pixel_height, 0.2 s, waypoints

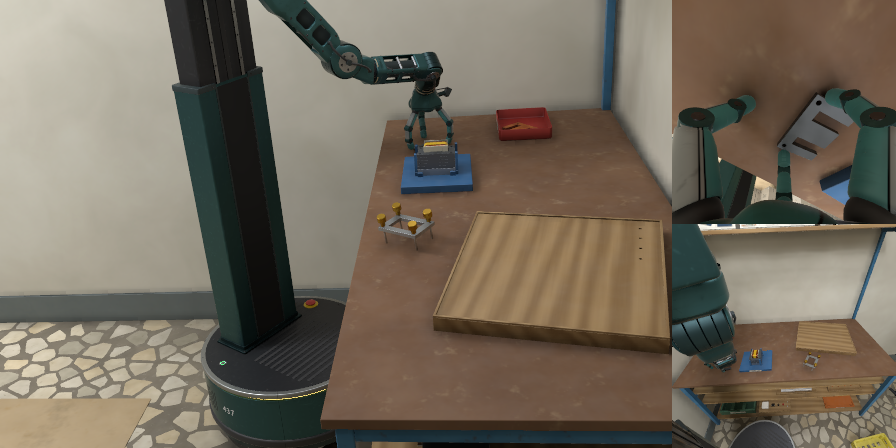R 194 756 2176, 0 100 0, 13 0 -99, 98, tips 0 -46 152, 53 31 152, -55 32 152. Base. Camera 774, -4 42 91, 99 10 0

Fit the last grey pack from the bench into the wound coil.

R426138018500500500483t500504499i490494500m510494500 B500500500
